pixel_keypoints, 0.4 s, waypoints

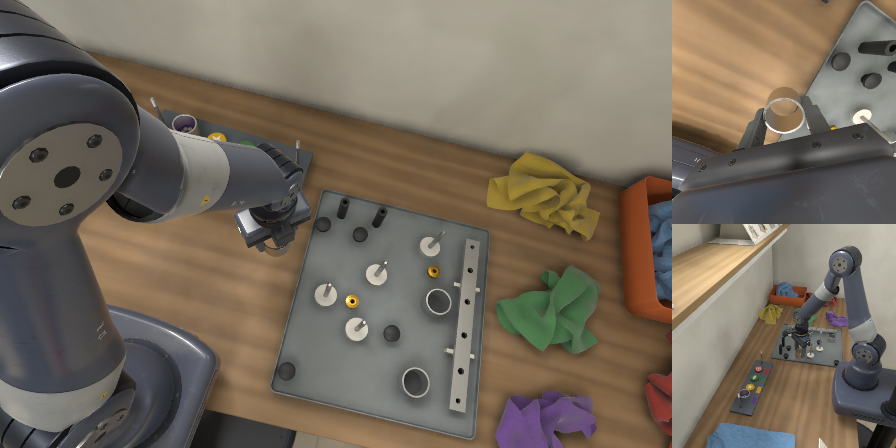R -109 24 722, -10 38 92, 87 -41 27, 50. Base. Camera 812, 11 -37 -92

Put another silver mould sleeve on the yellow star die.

R396366567390429560420412555 B500500500
